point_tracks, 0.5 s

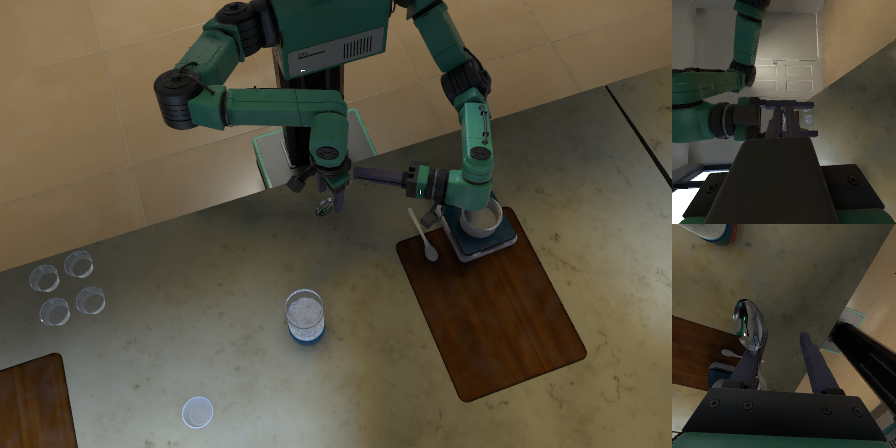R -12 -55 1327, 0 42 91, -56 -75 35, 48. L 47 -102 1288, -98 -16 15, 9 33 94, 5. Camera 1363, 0 -42 -91
0: (328.6, 167.7, 1.218)
1: (338.3, 208.5, 1.315)
2: (320.1, 184.7, 1.338)
10: (417.4, 181.2, 1.270)
11: (358.7, 174.9, 1.300)
12: (358.1, 169.9, 1.276)

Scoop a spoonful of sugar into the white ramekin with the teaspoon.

0: (328.9, 167.6, 1.219)
1: (337.4, 209.2, 1.315)
2: (319.9, 184.9, 1.339)
10: (420.2, 181.3, 1.269)
11: (362.0, 177.5, 1.311)
12: (360.5, 168.0, 1.266)
